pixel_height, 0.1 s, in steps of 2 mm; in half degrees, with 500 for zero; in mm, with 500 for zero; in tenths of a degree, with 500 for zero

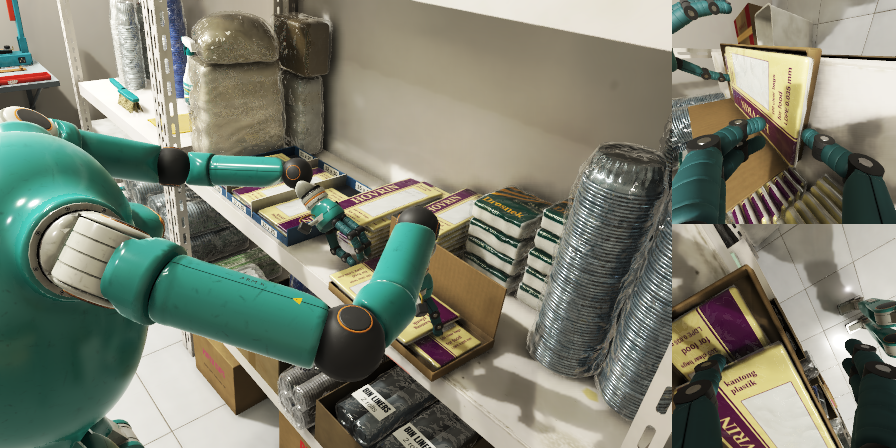R 158 678 779, 0 100 1, -97 0 -22, 126, tips 0 -74 146, 12 74 146, -12 74 146. L 80 662 1012, 61 62 -49, -37 77 52, 39, tips 0 28 145, 12 -28 147, -12 -28 146. Base. Camera 1564, 3 50 87, 100 -5 0

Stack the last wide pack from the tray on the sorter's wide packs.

R400332443500500500500t500501500i500500501m500500500 L355260445491500494501t500501500i500500500m500500500 B500500500
